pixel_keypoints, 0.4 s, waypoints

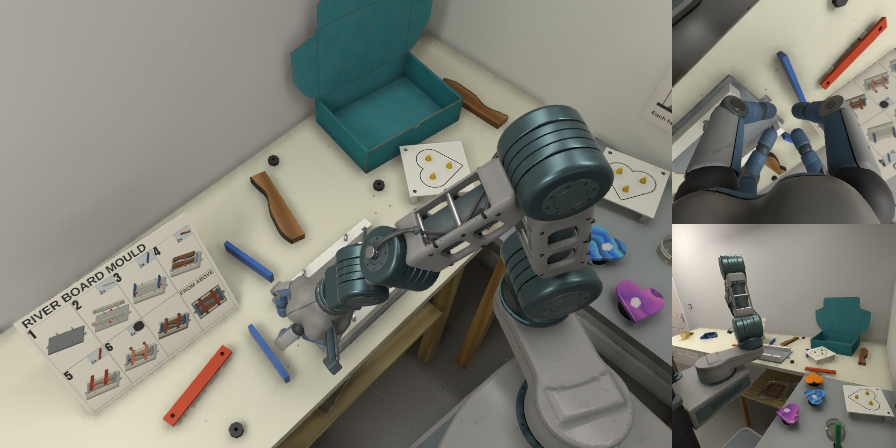R -67 166 1025, -39 37 84, -72 -70 -2, 35, tips 0 -27 157, 27 0 157, 0 27 157, -27 0 158. Base. Camera 1049, -1 -56 -83

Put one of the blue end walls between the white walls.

R440615499454668497421649502t500500500i500500500m500500500r500500500 B500500500
